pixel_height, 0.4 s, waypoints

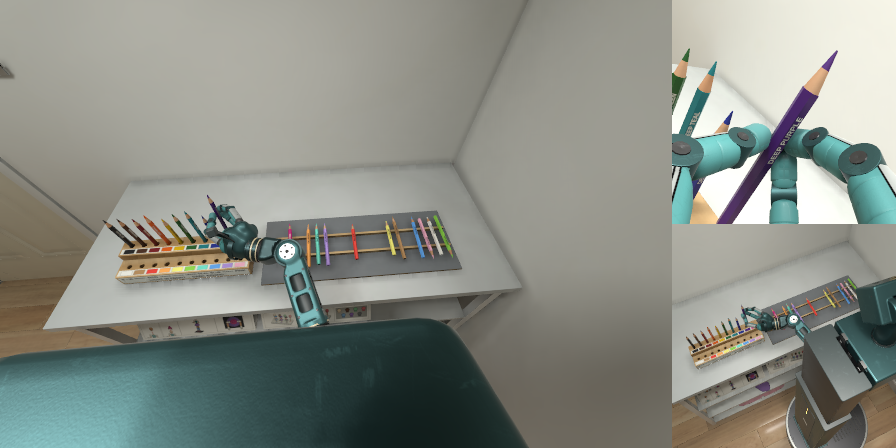R -312 525 448, -64 0 77, 77 0 64, 8, tips 0 -19 152, 7 4 153, -8 5 152. Base. Head 85 52. Camera 717, 0 79 62, 100 0 0

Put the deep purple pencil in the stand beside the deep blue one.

R218215183500500500492t500504499i496498498m501499500 B500500500 E500500
